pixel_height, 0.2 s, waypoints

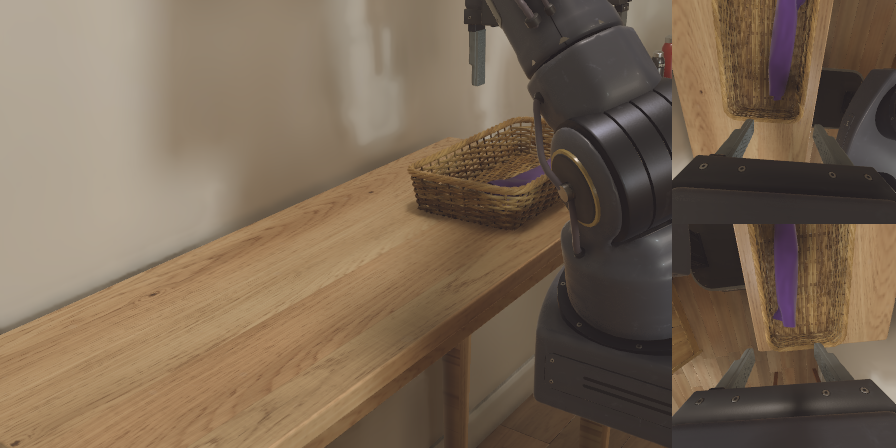R 373 250 1304, 0 100 0, -76 0 65, 80. L 218 249 1125, 0 100 0, 76 0 -65, 80. Base. Camera 452, -2 37 93, 100 5 0

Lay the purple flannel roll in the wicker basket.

done
